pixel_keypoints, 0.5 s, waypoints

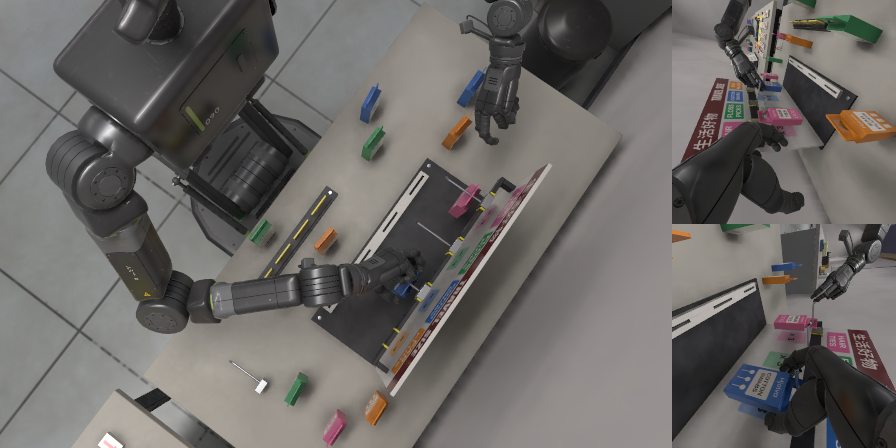R 142 120 1115, 61 51 61, 57 -81 10, 62, tips 16 9 125, 24 85 126, 6 85 125, -10 42 59, -22 41 53. L 348 -212 1139, 51 48 71, 60 -79 11, 70, tips 15 -4 124, 24 -89 125, 7 -89 125, -10 -40 66, -21 -39 59. Base. Camera 1302, 0 -13 -99

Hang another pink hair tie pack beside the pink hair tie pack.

R516522488538593488563538489t499496500i500504500m500504500r501498506l501499505 L646290500676322500652372500t500500500i500500500m500500500r500500500l500500500 B500500500
